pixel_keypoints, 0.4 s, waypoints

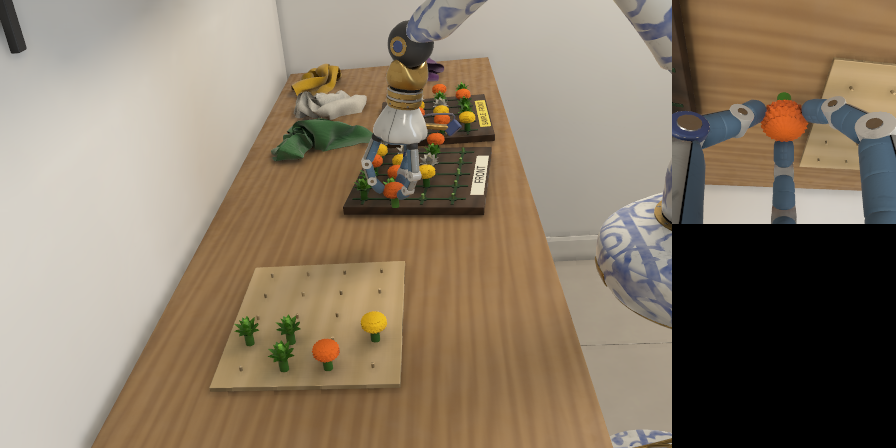R 102 -67 1297, -7 89 45, -50 36 -79, 32, tips 0 -25 146, 22 12 146, -20 11 147. Base. Camera 663, -11 -88 -45

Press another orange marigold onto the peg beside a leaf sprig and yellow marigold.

R586318581583403573574411584t500506498i494496498m507496497 B500500500
